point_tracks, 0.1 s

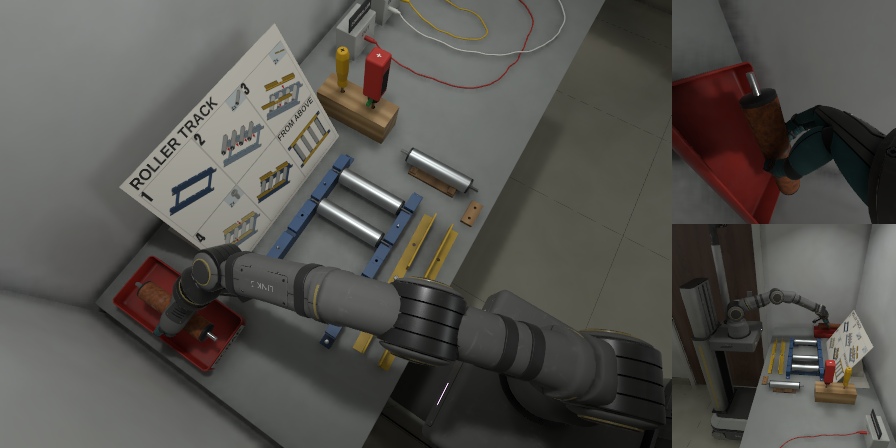R -304 167 718, -43 5 90, -53 79 -30, 32, tips 13 16 104, 19 60 105, 6 61 105. Base. Camera 813, 0 -35 -94
0: (178.1, 322.6, 0.610)
1: (183.6, 299.3, 0.726)
2: (165.8, 322.7, 0.711)
3: (0.013, 0.016, 0.104)
4: (0.019, 0.060, 0.105)
5: (0.006, 0.061, 0.105)
base: (0.000, 0.000, 0.000)

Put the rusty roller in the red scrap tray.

0: (174.5, 323.0, 0.611)
1: (177.3, 302.6, 0.724)
2: (164.6, 319.3, 0.713)
3: (0.015, 0.043, 0.096)
4: (0.018, 0.047, 0.101)
5: (0.005, 0.047, 0.100)
